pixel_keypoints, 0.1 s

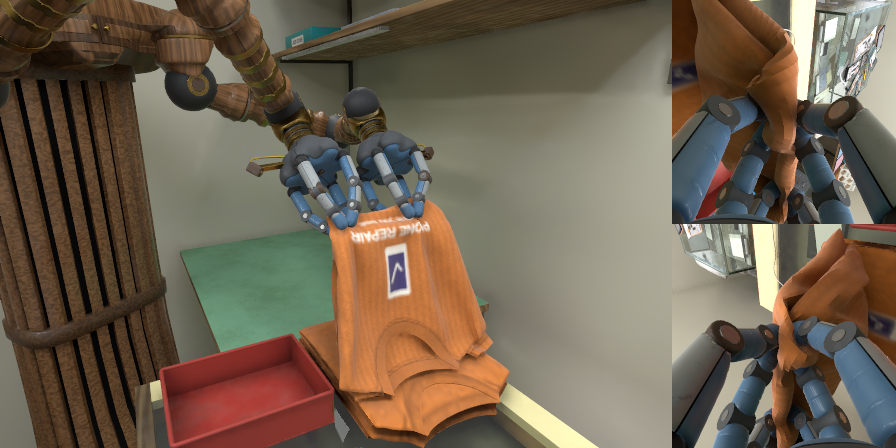R 12 -3 719, 41 80 -44, 43 26 86, 10, tips 0 -12 179, 15 1 181, -1 17 181, -11 -3 179. L 133 -21 773, 28 82 -50, 84 -46 -28, 10, tips 0 13 179, 17 -2 180, 2 -16 180, -12 2 179. Base. Camera 1377, -3 -96 -28

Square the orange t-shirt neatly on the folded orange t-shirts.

R481406478507484483512488471t500516490i473498482m501472482r523503485 L553397480580468481571475478t500483490i473503484m498525484r524499484 B500500500
